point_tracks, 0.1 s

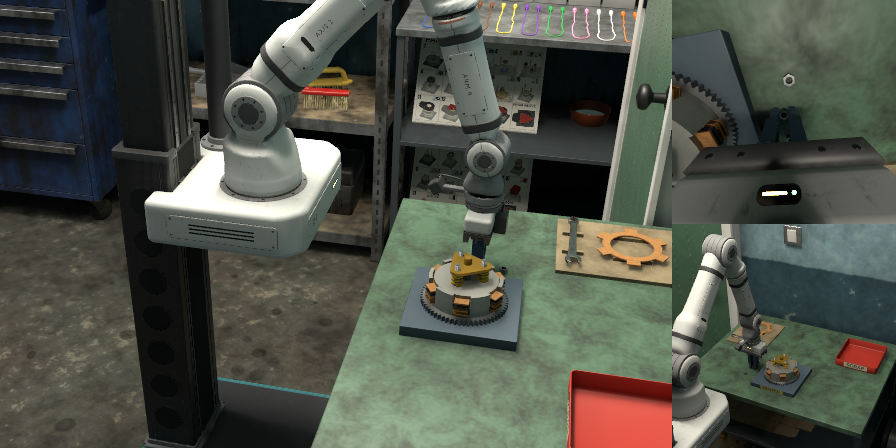R 259 73 1664, 0 87 49, 30 -47 83, 12. Base. Camera 890, 1 -87 -49
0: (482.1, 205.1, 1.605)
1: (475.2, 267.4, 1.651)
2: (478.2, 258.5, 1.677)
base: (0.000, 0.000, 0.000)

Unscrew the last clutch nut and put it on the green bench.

0: (482.0, 205.5, 1.606)
1: (474.2, 269.9, 1.645)
2: (478.5, 256.9, 1.684)
